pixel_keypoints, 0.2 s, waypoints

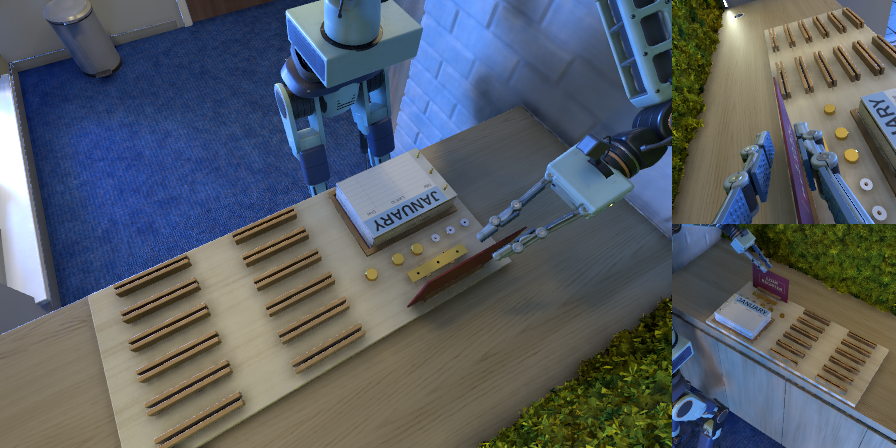R 261 27 569, -75 61 26, -48 -78 40, 26. Base. Camera 687, 3 -49 -87

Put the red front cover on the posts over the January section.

R715465512659550511640516511
